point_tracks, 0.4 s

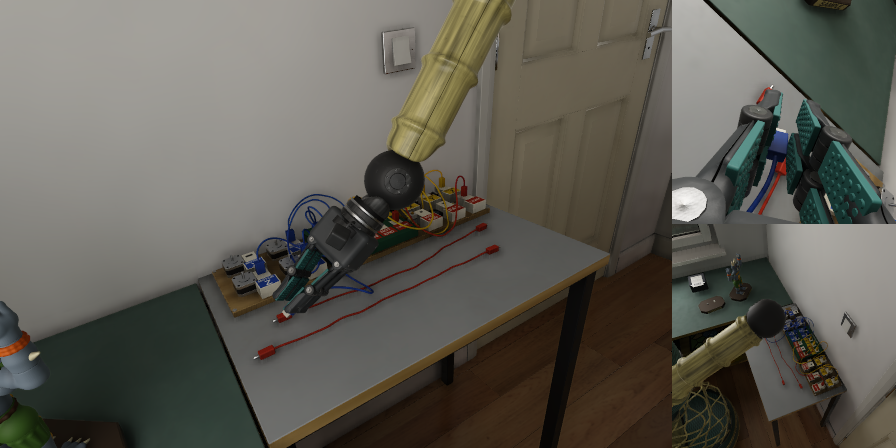R -63 111 611, -64 76 12, -66 -62 42, 16. Base. Camera 1174, -11 -88 -46
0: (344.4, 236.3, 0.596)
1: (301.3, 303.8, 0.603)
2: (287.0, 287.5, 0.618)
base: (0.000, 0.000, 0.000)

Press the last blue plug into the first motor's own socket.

0: (320.9, 225.6, 0.592)
1: (286.8, 293.8, 0.615)
2: (276.6, 286.2, 0.619)
